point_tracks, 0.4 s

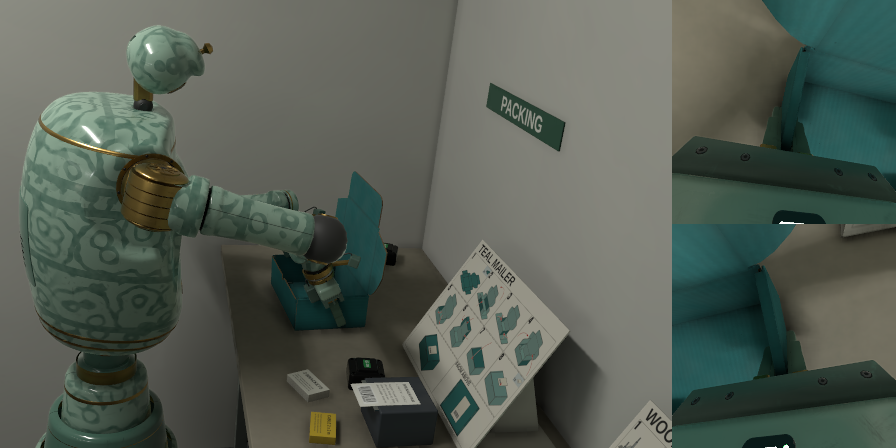R 7 221 1871, 33 83 44, 28 36 -89, 9. L -62 125 2092, 36 82 45, 29 36 -89, 8. Base. Camera 869, 10 -93 -34
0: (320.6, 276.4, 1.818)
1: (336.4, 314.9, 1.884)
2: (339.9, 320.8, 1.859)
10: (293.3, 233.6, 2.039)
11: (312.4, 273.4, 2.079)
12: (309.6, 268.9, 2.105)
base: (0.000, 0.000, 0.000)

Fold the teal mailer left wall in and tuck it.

0: (319.6, 280.6, 1.822)
1: (337.1, 318.2, 1.888)
2: (340.4, 323.7, 1.864)
10: (293.3, 234.6, 2.041)
11: (312.4, 273.8, 2.085)
12: (309.6, 268.9, 2.110)
